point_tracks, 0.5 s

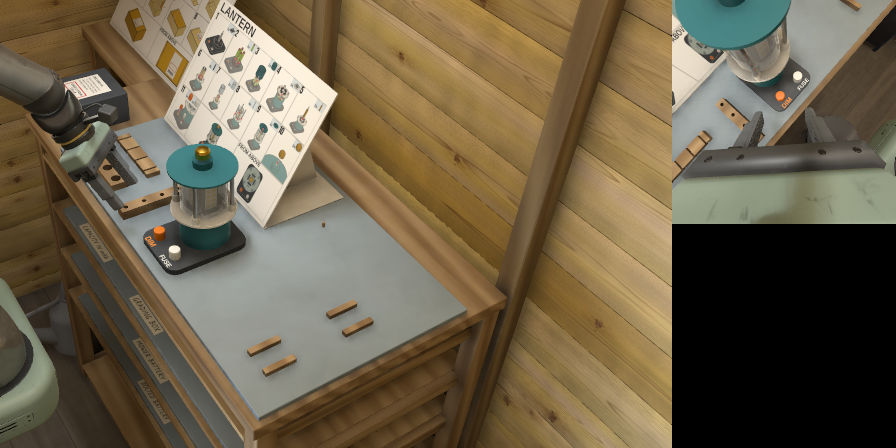R -378 -59 1481, 47 71 52, -16 65 -74, 60. Camera 1100, 8 -75 -66
0: (79.1, 137.8, 1.418)
1: (129.5, 176.0, 1.510)
2: (113.8, 203.8, 1.451)

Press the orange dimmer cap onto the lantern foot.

0: (77.1, 138.1, 1.417)
1: (127.6, 176.4, 1.509)
2: (111.7, 204.3, 1.450)
